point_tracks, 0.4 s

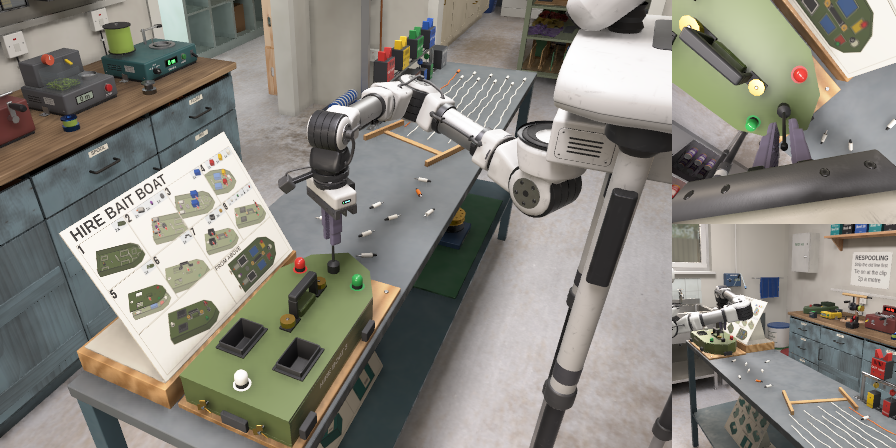R -8 23 1108, 2 84 55, -51 -46 72, 15. Base. Camera 790, -2 -84 -55
0: (329.6, 181.2, 1.042)
1: (335.7, 238.8, 1.095)
2: (326.7, 230.2, 1.120)
base: (0.000, 0.000, 0.000)

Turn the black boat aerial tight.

0: (329.3, 180.9, 1.042)
1: (339.9, 234.6, 1.106)
2: (322.2, 233.9, 1.110)
